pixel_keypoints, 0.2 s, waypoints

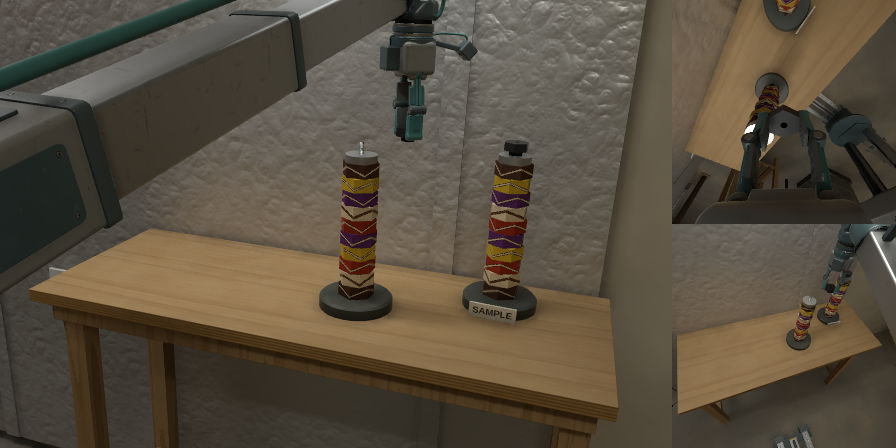R 114 -152 1059, -2 95 31, 30 30 -90, 35. Camera 506, 3 -95 -31

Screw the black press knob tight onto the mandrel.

R553231504542343498558349510
